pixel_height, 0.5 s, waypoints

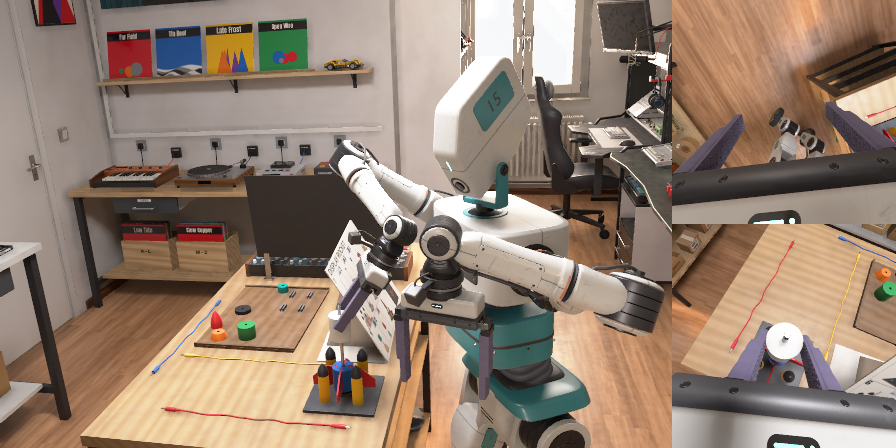R -38 685 1384, -58 81 -2, -5 -1 100, 50. L 142 607 971, 0 100 0, -88 0 48, 128. Base. Camera 890, -2 31 95, 100 7 0

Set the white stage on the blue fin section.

R341348129500500500490 L443380283 B500500500
